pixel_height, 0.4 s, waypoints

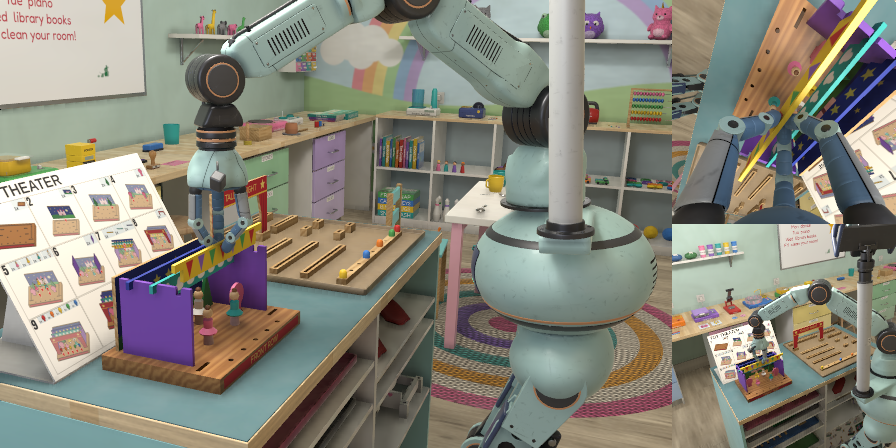R -176 303 1039, 1 100 -1, -94 1 34, 1, tips 0 -12 146, 4 4 145, -7 4 144. Base. Camera 476, 1 25 97, 100 -2 0

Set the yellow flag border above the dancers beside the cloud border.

R218252159498498498512t500520489i479485481m521488484 B500500500
